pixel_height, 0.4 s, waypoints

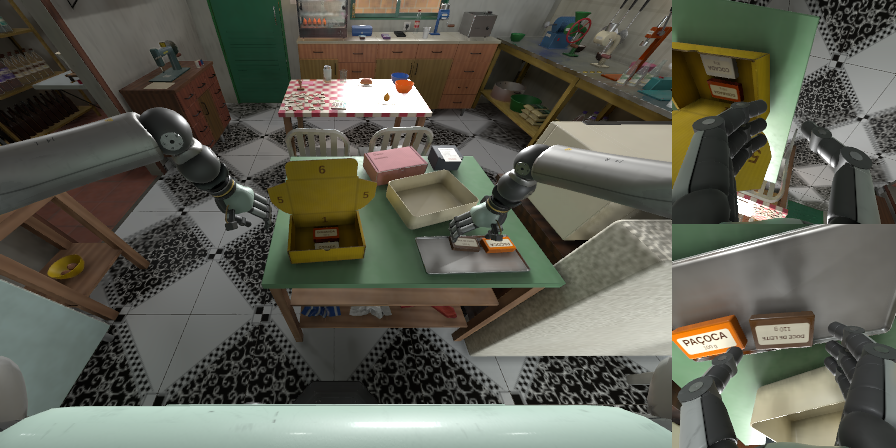R 454 590 469, 1 99 12, -100 0 8, 98, tips 0 -59 145, 23 57 146, 0 57 147, -23 57 147. L -232 485 435, 19 96 20, -97 21 -8, 40, tips 0 30 145, 23 -28 147, 0 -28 147, -23 -27 147. Base. Head 0 49. Camera 660, 0 75 66, 100 0 0

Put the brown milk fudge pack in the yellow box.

R465241029501500500501t500500500i500501500m500500500r500500500 L256220175500500500501t500500500i500500500m500500500r500500500 B500500500 E500500
